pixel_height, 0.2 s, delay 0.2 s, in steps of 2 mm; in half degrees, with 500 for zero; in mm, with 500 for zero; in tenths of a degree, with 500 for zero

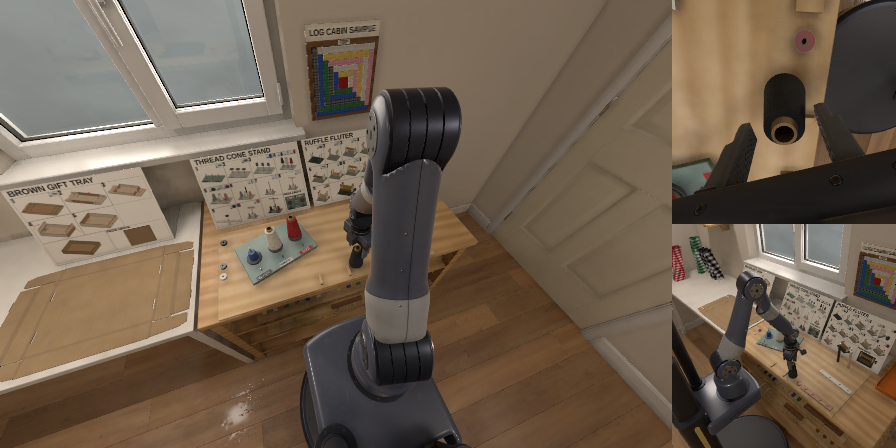R 77 668 427, 0 100 1, 62 1 -79, 57. Base. Camera 1533, 0 78 63, 100 0 0

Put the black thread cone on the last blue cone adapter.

R357250424500500500500 B500500500
